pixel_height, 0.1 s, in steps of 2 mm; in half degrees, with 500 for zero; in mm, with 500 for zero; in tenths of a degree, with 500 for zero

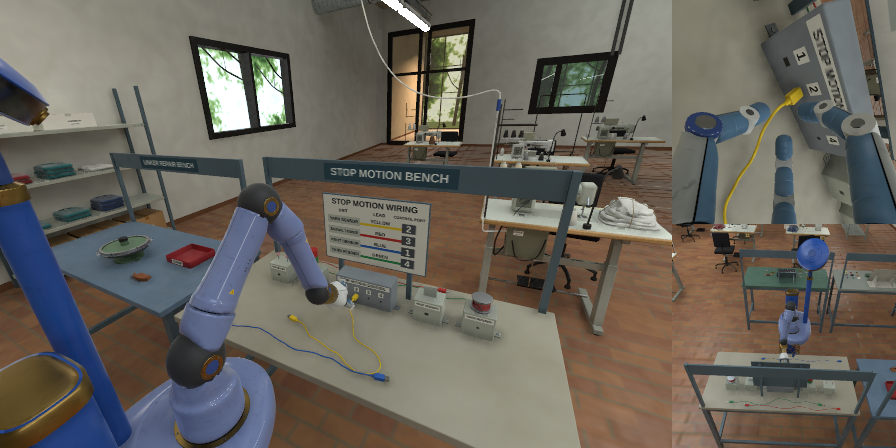R -5 652 910, 28 62 74, 92 -40 -1, 31, tips 0 -24 147, 21 12 147, -21 12 146. Base. Camera 1604, -2 37 93, 100 5 0

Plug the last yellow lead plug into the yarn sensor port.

R336297478498482501499i500500500m500500500
